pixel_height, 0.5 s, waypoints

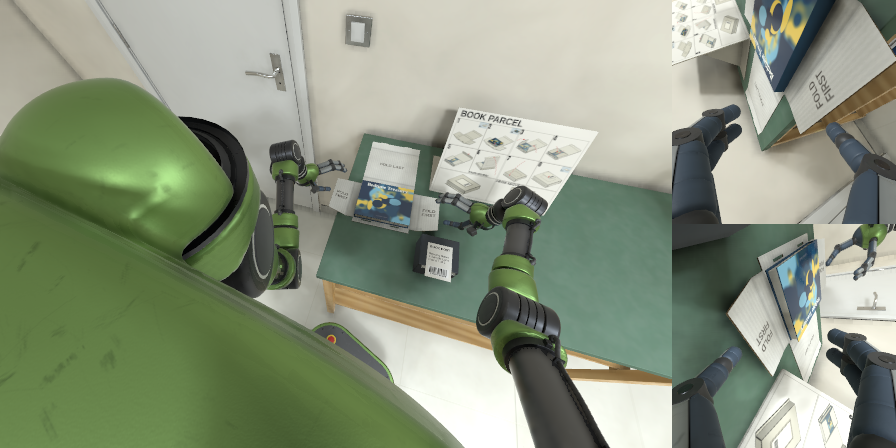R 371 734 461, -68 53 50, -43 -85 32, 94, tips 0 -56 145, 12 55 146, -12 55 146. L -7 736 604, 80 52 29, -49 85 -19, 94, tips 0 56 146, 12 -55 147, -12 -55 147. Base. Camera 809, 0 87 49, 100 0 0

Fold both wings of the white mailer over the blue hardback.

R435209074501501500501t500500500i500500500m500500500 L341179072500500500501t500501500i500500500m500500500 B500500500
